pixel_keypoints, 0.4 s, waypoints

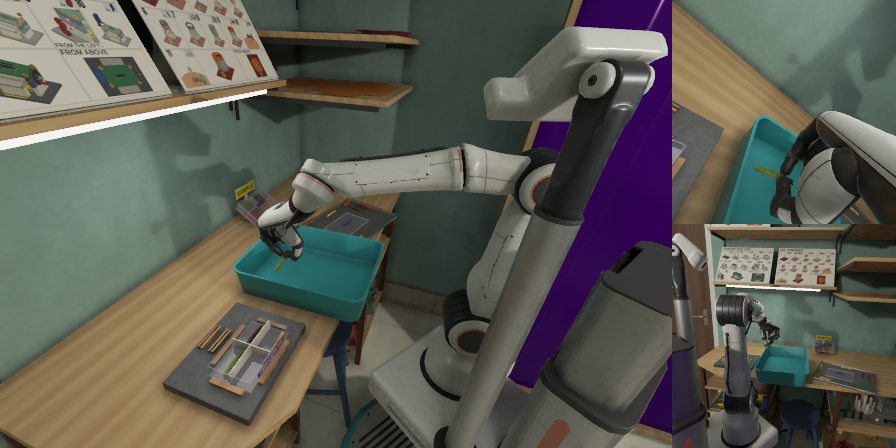R -138 87 865, 8 78 62, -82 -30 48, 0, tips 25 54 155, 26 79 157, 9 64 90, -15 61 80, -32 59 72. Base. Camera 652, 4 -87 -49

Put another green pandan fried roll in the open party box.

R409544359428592386421588384t501506497i501494497m500500501r500500500l501500500 B500500500
